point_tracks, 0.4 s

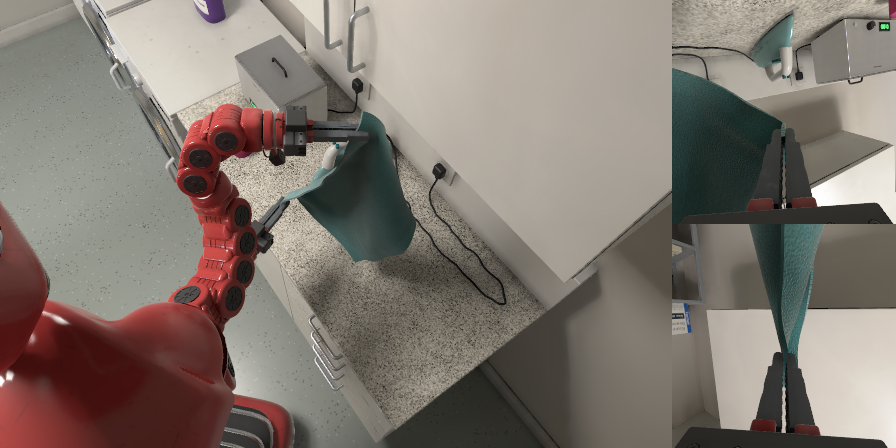R 45 -163 866, 100 1 8, -3 -92 38, 3. L -133 -53 1228, 52 -71 48, -85 -51 17, 3. Camera 1290, 0 -47 -88
0: (292.8, 129.9, 0.856)
1: (360.9, 136.9, 0.862)
2: (360.3, 125.9, 0.871)
10: (253.8, 236.3, 1.170)
11: (278.7, 199.8, 1.230)
12: (286.1, 204.3, 1.226)

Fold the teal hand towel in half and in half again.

0: (323.0, 155.9, 0.861)
1: (387.8, 163.5, 0.887)
2: (386.5, 153.6, 0.893)
10: (236.7, 218.4, 1.159)
11: (274.0, 193.4, 1.222)
12: (278.8, 199.2, 1.217)
